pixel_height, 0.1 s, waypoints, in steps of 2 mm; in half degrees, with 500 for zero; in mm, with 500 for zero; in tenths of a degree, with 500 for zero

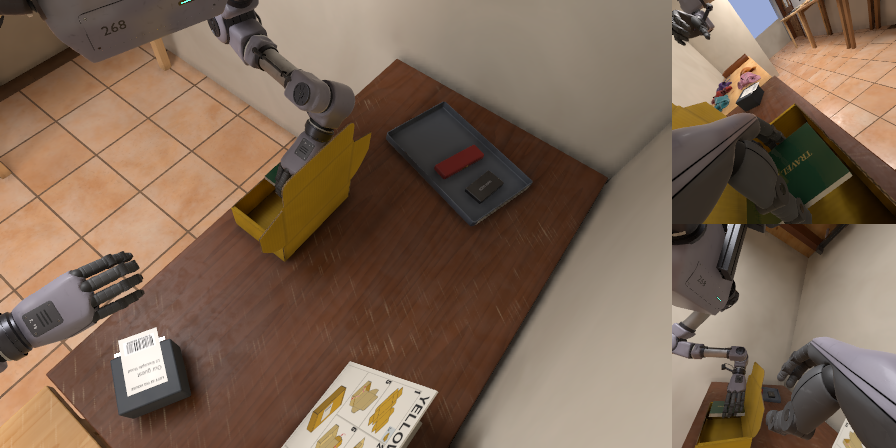R -308 623 256, 40 64 66, 75 -64 17, 40, tips 15 19 125, 23 75 126, 5 74 125, -13 74 122, -34 75 109. L -56 860 600, 0 100 1, 67 -1 75, 87, tips 16 3 125, 25 -99 126, 5 -98 126, -15 -97 122, -38 -94 107. Base. Camera 1769, 4 87 48, 100 -5 0

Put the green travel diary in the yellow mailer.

R114270574499499500499t500501500m500500499r500500500l500500500 L296182445500499500486t500484502i499511502m500504500r499503500l499499499 B500499499
